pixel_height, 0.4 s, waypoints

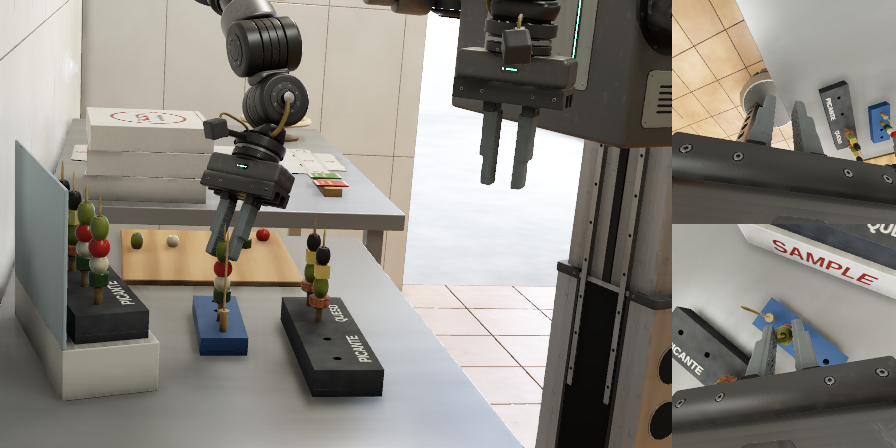R -118 367 1317, -24 87 -43, -87 0 49, 19. L 183 191 1038, 0 100 0, -91 0 42, 20. Camera 490, 2 24 97, 100 -7 0

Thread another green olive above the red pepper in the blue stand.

R223247123500500500512 L502173299500502500500
